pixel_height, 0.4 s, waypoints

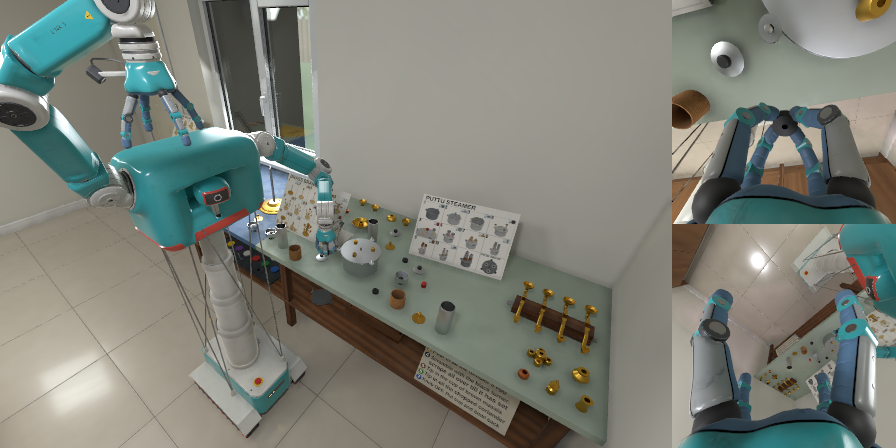R -335 184 608, 0 100 0, 61 0 79, 126, tips 0 -73 123, 72 0 123, 0 72 123, -72 0 123. L -44 840 1058, 0 100 0, 100 0 -6, 19, tips 0 17 122, 16 0 123, 0 -15 123, -17 0 123. Base. Camera 970, 0 55 84, 100 0 0

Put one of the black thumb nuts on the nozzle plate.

R165132786t500500500i500500500m500500500r500500500 L329245153500413500485t500486493i477500487m500523487r522500488 B500500500
